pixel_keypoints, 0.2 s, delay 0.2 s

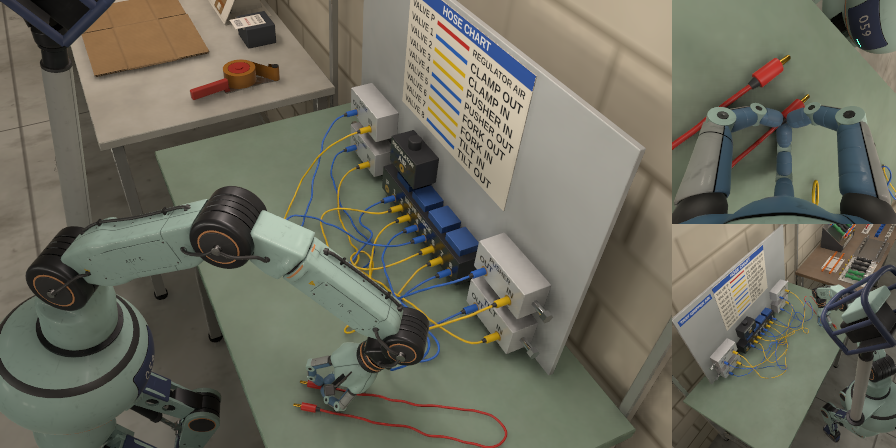R -28 315 1253, -58 50 65, -22 -86 46, 7, tips 0 -10 132, 11 6 130, -10 6 132. Base. Camera 1105, 0 -72 -70

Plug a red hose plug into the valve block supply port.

R529707498485741494483726491t500506496i495497498m507496495 B500500500
